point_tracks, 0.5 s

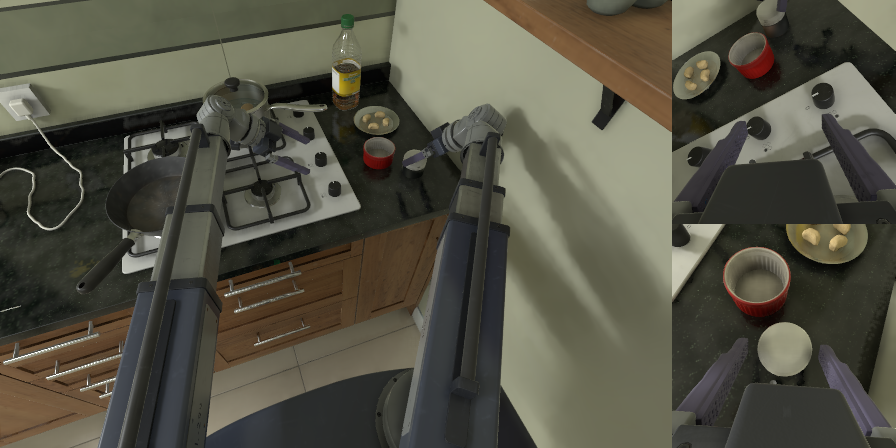R 222 -183 937, -36 10 93, 80 -49 36, 76. L -80 -175 889, 72 23 65, 4 93 -37, 80. Camera 706, 0 -59 -80
0: (446.9, 140.6, 0.826)
1: (404.6, 162.3, 0.920)
2: (430.0, 147.4, 0.954)
10: (263.2, 135.7, 0.811)
11: (303.6, 171.3, 0.871)
12: (303.4, 137.7, 0.908)

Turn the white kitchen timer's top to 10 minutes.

0: (442.5, 140.6, 0.836)
1: (403.6, 166.3, 0.931)
2: (428.8, 151.5, 0.965)
10: (263.2, 135.6, 0.811)
11: (303.6, 171.3, 0.870)
12: (303.4, 137.7, 0.907)
